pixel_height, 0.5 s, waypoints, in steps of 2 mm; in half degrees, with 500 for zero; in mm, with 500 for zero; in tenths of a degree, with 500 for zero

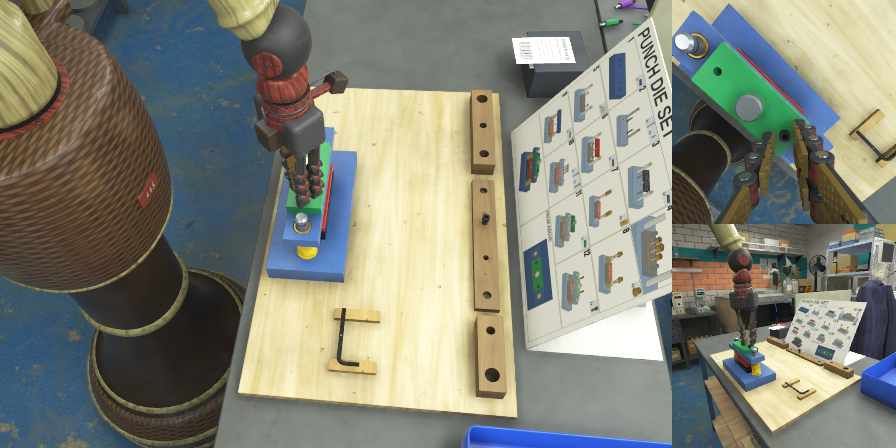R -93 735 550, 0 100 0, 65 0 -76, 20. Base. Camera 1774, -5 84 54, 100 5 0

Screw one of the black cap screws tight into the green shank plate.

R301184520500363500500 B500500500
